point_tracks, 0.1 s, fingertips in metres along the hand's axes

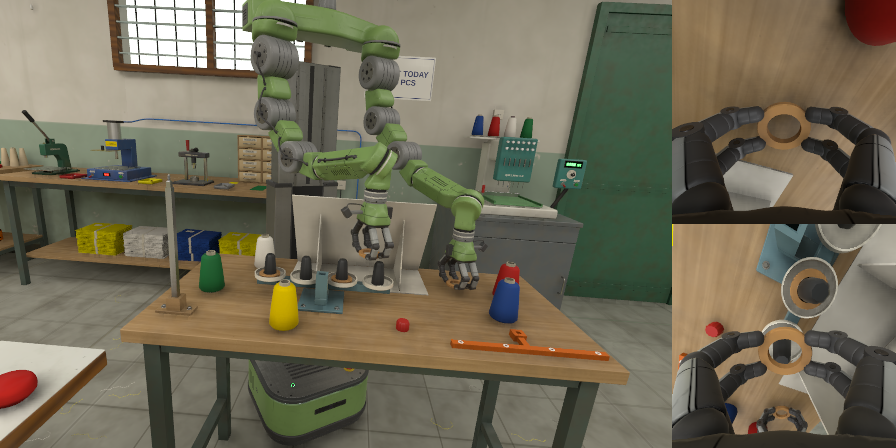R 89 86 955, -7 96 26, -39 -26 88, 39, tips 19 -27 132, 18 28 130, -18 29 130, -18 -28 130. L 367 190 1093, -5 97 25, 29 26 -92, 40, tips 19 28 131, 18 -28 130, -18 -28 130, -18 28 131. Base. Camera 452, 6 -97 -25
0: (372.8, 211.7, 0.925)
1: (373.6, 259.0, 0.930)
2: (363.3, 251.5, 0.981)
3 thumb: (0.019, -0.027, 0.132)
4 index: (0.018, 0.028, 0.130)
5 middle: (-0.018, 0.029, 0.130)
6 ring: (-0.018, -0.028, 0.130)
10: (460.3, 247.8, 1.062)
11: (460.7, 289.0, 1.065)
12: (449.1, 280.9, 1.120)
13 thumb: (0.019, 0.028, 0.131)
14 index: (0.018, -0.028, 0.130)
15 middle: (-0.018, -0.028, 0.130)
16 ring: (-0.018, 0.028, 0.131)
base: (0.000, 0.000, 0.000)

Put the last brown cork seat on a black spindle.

0: (380.9, 215.5, 0.935)
1: (381.7, 261.1, 0.949)
2: (371.3, 255.8, 0.984)
3 thumb: (0.018, -0.020, 0.129)
4 index: (0.018, 0.020, 0.127)
5 middle: (-0.018, 0.021, 0.127)
6 ring: (-0.018, -0.020, 0.127)
10: (460.2, 247.7, 1.062)
11: (459.2, 288.0, 1.072)
12: (450.5, 281.9, 1.113)
13 thumb: (0.019, 0.024, 0.129)
14 index: (0.018, -0.022, 0.128)
15 middle: (-0.018, -0.022, 0.128)
16 ring: (-0.018, 0.022, 0.129)
